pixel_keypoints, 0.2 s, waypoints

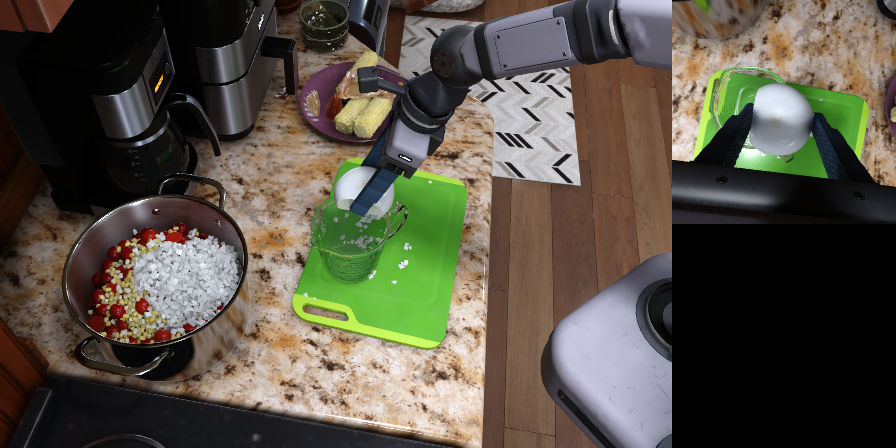R 44 -57 987, -37 50 78, 21 -78 59, 73. Camera 910, 0 -60 -80

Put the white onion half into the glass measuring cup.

R554393480512497485524432480
